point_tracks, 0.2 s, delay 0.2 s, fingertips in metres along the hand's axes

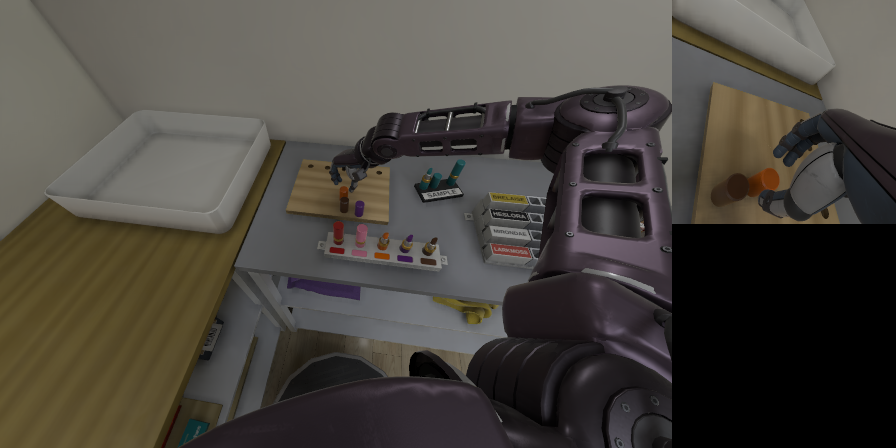R 22 -102 610, 0 58 81, -73 -55 40, 32, tips 13 17 104, 20 62 105, 5 62 105, -8 34 55, -18 33 50. Head -14 54. Camera 525, 0 -58 -81
0: (345.1, 142.9, 0.513)
1: (351.3, 188.1, 0.600)
2: (336.1, 178.2, 0.621)
3 thumb: (0.013, 0.017, 0.104)
4 index: (0.020, 0.062, 0.105)
5 middle: (0.005, 0.062, 0.105)
6 ring: (-0.008, 0.034, 0.055)
7 little: (-0.018, 0.033, 0.050)
head: (-0.250, 0.950)

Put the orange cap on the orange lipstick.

0: (344.0, 144.1, 0.529)
1: (350.2, 187.8, 0.616)
2: (335.5, 178.1, 0.637)
3 thumb: (0.013, 0.017, 0.105)
